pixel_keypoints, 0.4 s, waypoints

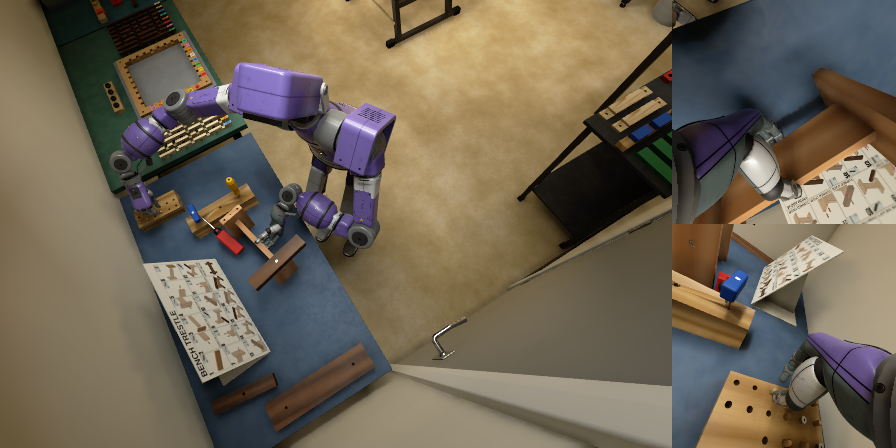R -703 -60 1388, 6 36 93, 27 89 -36, 6, tips 15 32 125, 16 62 126, 6 43 74, -10 40 66. L -276 75 1301, -70 68 -21, -8 -37 -93, 63, tips 15 -9 124, 21 -87 126, 4 -87 125, -13 -87 122. Base. Camera 2111, -6 -36 -93

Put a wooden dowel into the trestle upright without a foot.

R307460516324474515325483515t500499499i500500500m500500500r500499500 L448496500423524505427533494t504446482i500533494m501519497r501509499 B500500500
